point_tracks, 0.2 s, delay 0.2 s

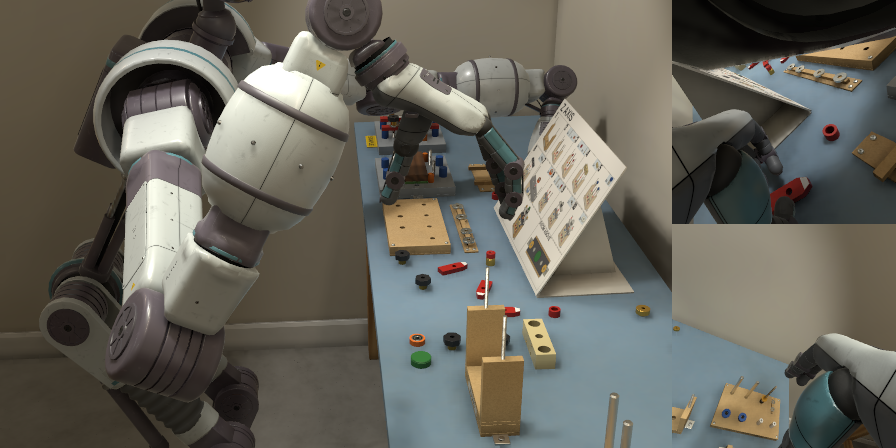R 135 -35 1104, 4 90 43, 97 7 -24, 119, tips 21 -14 152, 30 130 154, 6 130 155. L 490 -90 2227, 2 91 42, 27 -41 87, 17, tips 24 -32 133, 26 -84 135, 8 -54 93. Base. Camera 1696, -3 -91 -42
0: (447.7, 98.5, 1.053)
1: (390.1, 191.0, 1.120)
2: (505.4, 197.7, 1.087)
3: (0.021, -0.014, 0.152)
4: (0.030, 0.130, 0.154)
5: (0.006, 0.130, 0.155)
10: (540.1, 139.2, 2.176)
11: (537.2, 183.1, 2.243)
12: (536.1, 188.8, 2.211)
13: (0.024, -0.032, 0.133)
14: (0.026, -0.084, 0.135)
15: (0.008, -0.054, 0.093)
base: (0.000, 0.000, 0.000)

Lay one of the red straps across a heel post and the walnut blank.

0: (447.7, 98.5, 1.052)
1: (390.1, 191.0, 1.120)
2: (505.4, 197.7, 1.087)
10: (539.6, 147.6, 2.185)
11: (536.7, 191.0, 2.251)
12: (535.7, 196.9, 2.219)
14: (0.025, -0.084, 0.135)
15: (0.009, -0.054, 0.093)
